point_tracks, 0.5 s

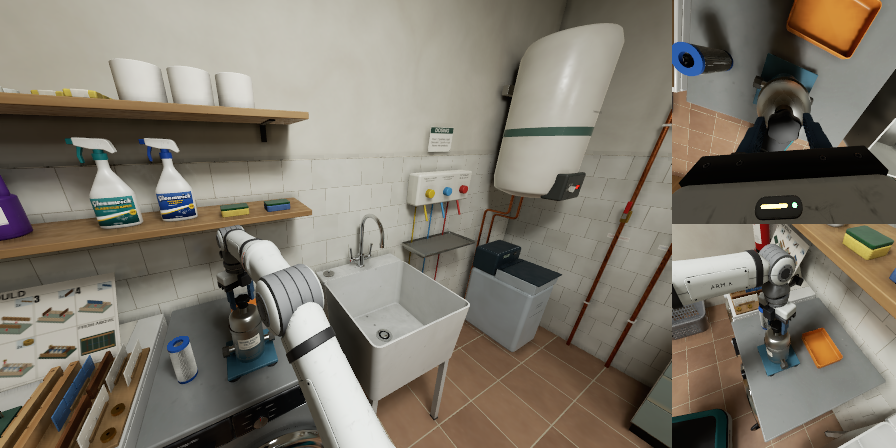R -308 252 738, 0 94 33, 60 -27 75, 53. Camera 721, 0 -94 -33
0: (236.1, 267.7, 0.698)
1: (230.9, 305.6, 0.711)
2: (251.3, 293.9, 0.766)

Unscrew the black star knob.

0: (236.0, 267.6, 0.698)
1: (238.1, 301.5, 0.729)
2: (244.7, 297.6, 0.747)
